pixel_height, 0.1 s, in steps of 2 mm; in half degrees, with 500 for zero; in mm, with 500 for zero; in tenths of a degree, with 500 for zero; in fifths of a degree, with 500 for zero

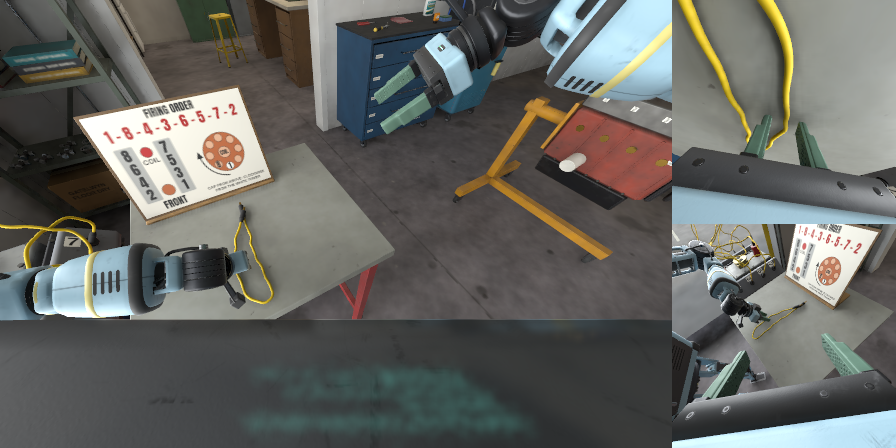R 88 186 404, -77 64 0, 1 0 100, 100. L -282 559 289, -18 86 47, -93 1 -37, 35. Base. Head 0 52. Camera 1418, 0 79 62, 100 0 0

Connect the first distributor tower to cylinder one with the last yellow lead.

L232264434500500500516
